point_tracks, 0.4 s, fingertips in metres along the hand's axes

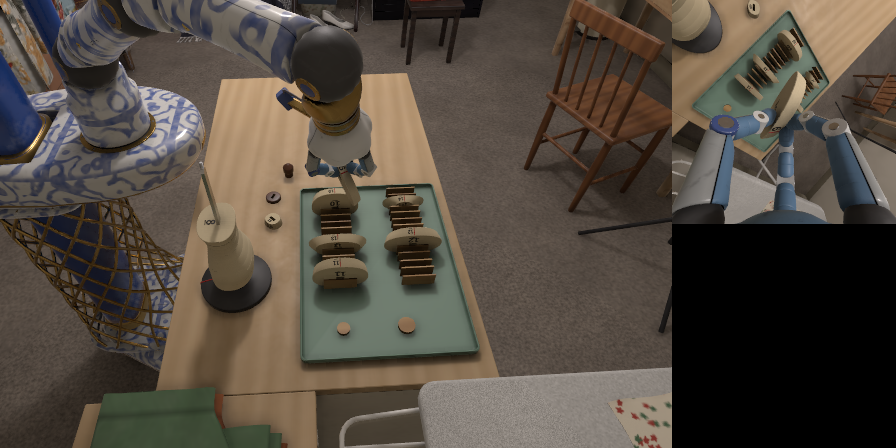R 15 -92 698, 9 29 95, 90 -43 4, 8, tips 0 -18 146, 7 7 142, -6 7 143. Base. Camera 803, 0 -66 -75
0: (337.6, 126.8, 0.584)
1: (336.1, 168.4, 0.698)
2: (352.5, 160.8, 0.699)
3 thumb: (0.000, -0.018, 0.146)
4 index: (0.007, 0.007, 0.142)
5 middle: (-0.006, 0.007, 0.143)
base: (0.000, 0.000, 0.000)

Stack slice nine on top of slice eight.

0: (283.9, 116.1, 0.540)
1: (297.3, 142.0, 0.660)
2: (310.6, 142.3, 0.657)
3 thumb: (0.000, 0.007, 0.131)
4 index: (0.003, -0.011, 0.135)
5 middle: (-0.002, -0.012, 0.135)
